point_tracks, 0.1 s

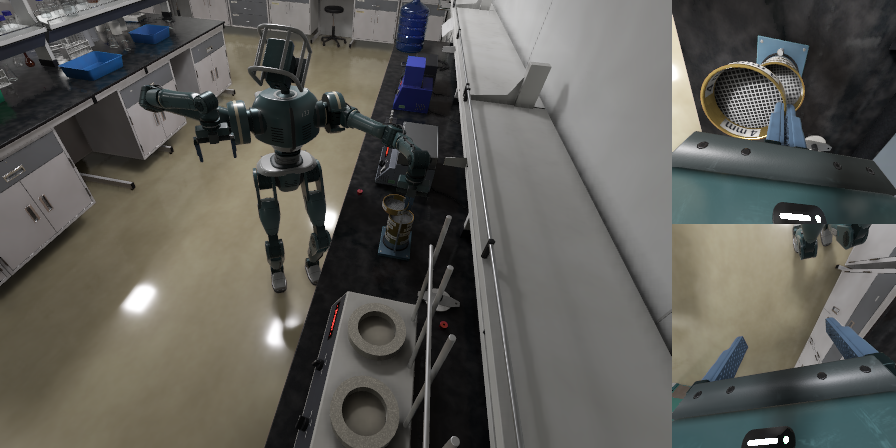R -443 -255 1305, -4 73 69, 95 -18 25, 110. L 275 -69 1328, -4 72 69, 96 22 -17, 3. Base. Camera 1070, 4 -73 -69
0: (210.6, 125.8, 1.222)
1: (199.1, 157.5, 1.288)
2: (234.9, 152.9, 1.321)
10: (413.1, 179.6, 1.245)
11: (409.9, 205.6, 1.326)
12: (404.0, 204.3, 1.330)
base: (0.000, 0.000, 0.000)

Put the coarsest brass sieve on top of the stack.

0: (210.6, 125.8, 1.222)
1: (199.0, 157.5, 1.289)
2: (234.9, 152.8, 1.321)
10: (421.3, 181.3, 1.246)
11: (417.6, 207.2, 1.326)
12: (412.2, 206.3, 1.329)
